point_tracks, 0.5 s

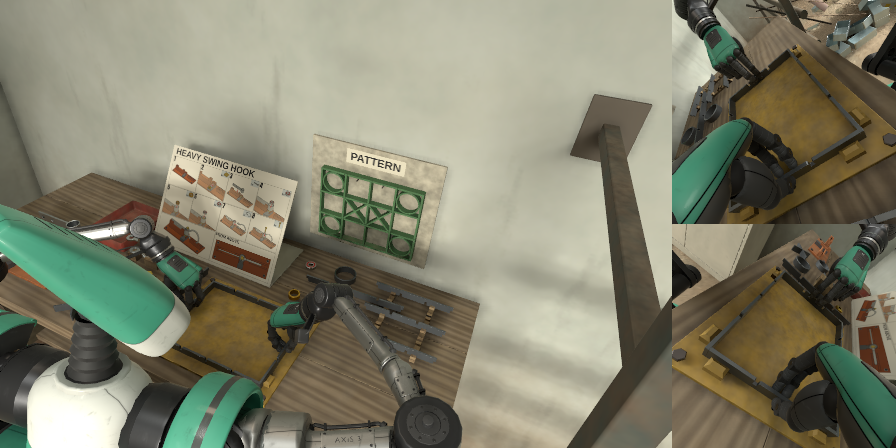R -117 283 1013, -5 82 57, -91 -27 30, 4, tips 15 39 124, 23 58 126, 7 58 125, -10 43 56, -22 42 51. L -375 202 1096, -6 82 57, -92 -27 30, 4, tips 13 -37 124, 24 -56 125, 1 -57 126, -10 -43 56, -22 -42 51. Base. Camera 851, 6 -82 -57
0: (283.5, 309.0, 0.944)
1: (289.1, 347.6, 1.010)
2: (279.9, 343.9, 1.017)
3: (0.015, 0.039, 0.124)
4: (0.023, 0.058, 0.126)
5: (0.007, 0.058, 0.125)
6: (-0.010, 0.043, 0.056)
7: (-0.022, 0.042, 0.051)
10: (177.8, 267.0, 1.028)
11: (180.9, 302.3, 1.099)
12: (188.8, 305.5, 1.092)
13: (0.013, -0.037, 0.124)
14: (0.024, -0.056, 0.125)
15: (0.001, -0.057, 0.126)
16: (-0.010, -0.043, 0.056)
17: (-0.022, -0.042, 0.051)
base: (0.000, 0.000, 0.000)

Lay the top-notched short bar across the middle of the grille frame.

0: (322.3, 286.3, 0.947)
1: (327.5, 330.5, 1.002)
2: (313.7, 318.9, 1.029)
3: (0.015, 0.027, 0.125)
4: (0.023, 0.069, 0.125)
5: (0.007, 0.068, 0.125)
6: (-0.010, 0.041, 0.064)
7: (-0.021, 0.039, 0.056)
10: (168.3, 245.5, 1.059)
11: (168.5, 278.9, 1.136)
12: (182.2, 285.9, 1.118)
13: (0.014, -0.025, 0.124)
14: (0.024, -0.068, 0.125)
15: (0.005, -0.068, 0.126)
16: (-0.010, -0.040, 0.064)
17: (-0.021, -0.040, 0.056)
